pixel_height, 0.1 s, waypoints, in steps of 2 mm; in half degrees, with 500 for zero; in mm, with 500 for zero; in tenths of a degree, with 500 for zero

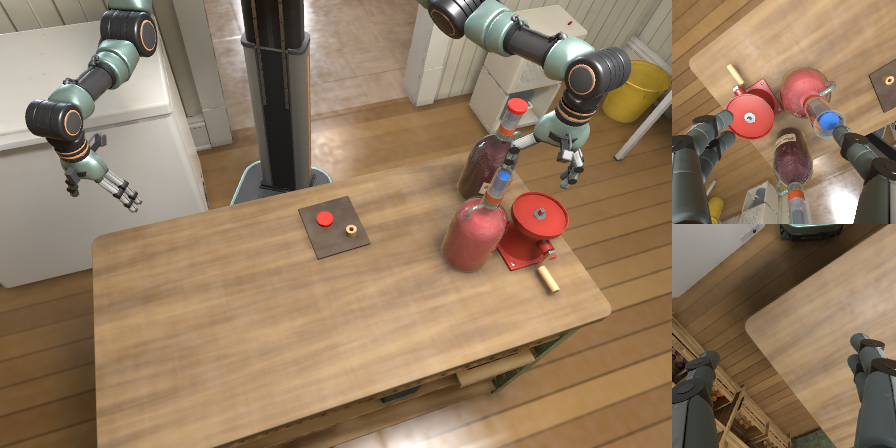R -501 836 635, 0 100 0, 98 0 -20, 126, tips 0 -75 146, 12 74 147, -12 74 147. L 428 675 602, -1 100 0, -96 -1 28, 100, tips 0 59 146, 12 -58 147, -12 -58 147. Base. Camera 1824, 3 82 57, 100 -4 0

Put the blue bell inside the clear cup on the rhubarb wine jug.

R103196494500500500500i500500500m500500500 L540172574500498499501t500500500i500500500m500500500 B500501500
